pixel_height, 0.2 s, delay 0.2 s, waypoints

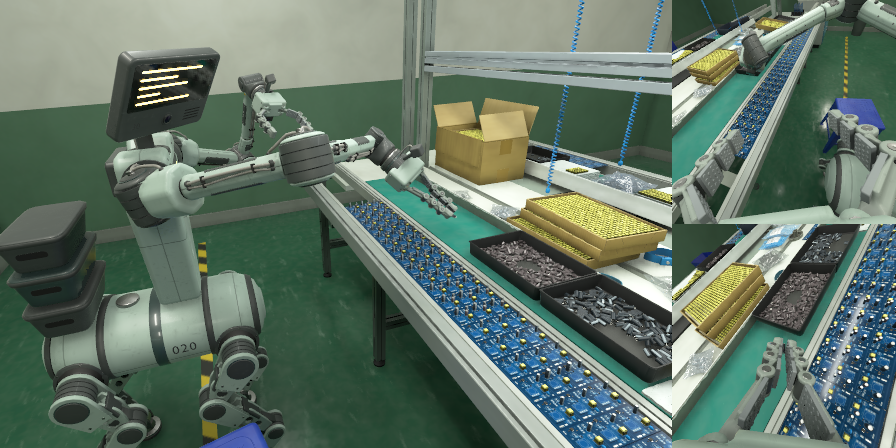R 249 379 893, 71 61 -35, -67 46 -58, 6. L -130 229 1124, 54 52 -66, -72 -11 -68, 116. Camera 473, -2 41 91, 100 5 0

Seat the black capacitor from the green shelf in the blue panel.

R458221105547527495498 L292133244500500500500
